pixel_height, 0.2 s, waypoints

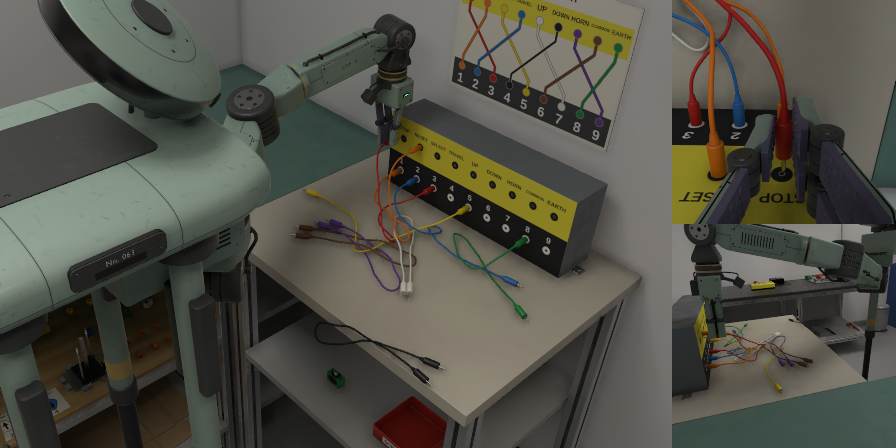R 149 840 1544, 4 100 3, -68 0 73, 11. Base. Camera 997, 2 58 82, 100 -3 0

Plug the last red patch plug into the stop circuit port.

R389136156501499500489
